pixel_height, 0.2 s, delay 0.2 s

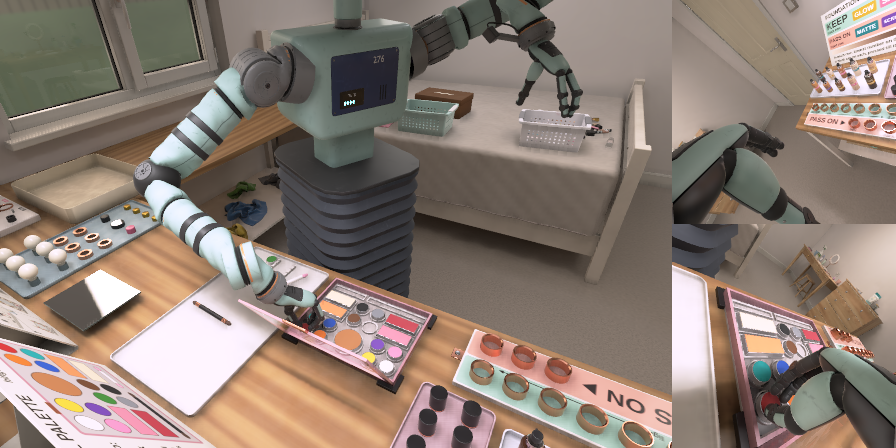R -92 615 586, 0 100 0, 100 0 9, 9, tips 13 29 104, 20 50 105, 5 52 105. L 388 232 764, 0 100 0, -52 0 85, 81, tips 13 10 103, 18 -89 104, 3 -90 105. Base. Camera 642, -2 53 84, 100 4 0

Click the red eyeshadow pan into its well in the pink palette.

R301317037500496500532t498476500i500515501m500514500 L542105411500500500500 B500500500
